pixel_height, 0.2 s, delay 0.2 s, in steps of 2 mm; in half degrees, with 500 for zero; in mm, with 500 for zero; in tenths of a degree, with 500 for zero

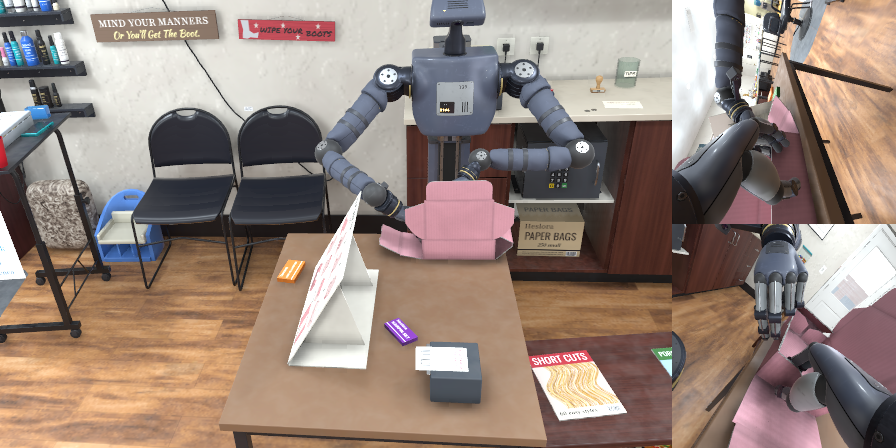R 211 1008 1646, 24 97 -3, 97 -24 -10, 0, tips 15 41 124, 25 53 125, 6 53 124, -10 42 57, -22 41 52. L 294 975 1707, -8 78 -62, 99 14 4, 48, tips 15 -16 124, 24 -79 125, 6 -78 125, -10 -40 66, -21 -39 60. Base. Camera 1828, -3 49 87, 100 6 0

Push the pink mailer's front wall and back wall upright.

R422239408501500500500t505535481i493481490m500484491r499501499l500500500 L466203450509506503501t500500501i500500500m500500500r500500500l501500499 B500500500
